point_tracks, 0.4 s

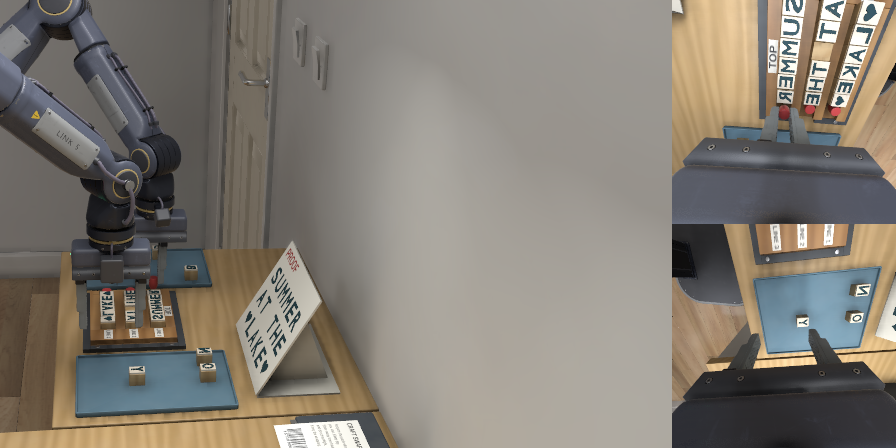R -336 141 1514, -8 93 35, 97 -1 24, 70. L -327 93 1812, -8 93 35, -97 1 -24, 15. Base. Camera 796, 8 -93 -35
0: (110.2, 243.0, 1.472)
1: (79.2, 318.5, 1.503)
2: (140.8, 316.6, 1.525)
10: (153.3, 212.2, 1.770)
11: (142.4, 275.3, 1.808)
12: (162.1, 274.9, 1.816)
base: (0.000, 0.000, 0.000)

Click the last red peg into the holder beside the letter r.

0: (110.1, 242.9, 1.473)
1: (79.1, 318.4, 1.504)
2: (140.7, 316.5, 1.525)
10: (153.1, 217.9, 1.773)
11: (146.5, 280.7, 1.813)
12: (157.8, 280.5, 1.818)
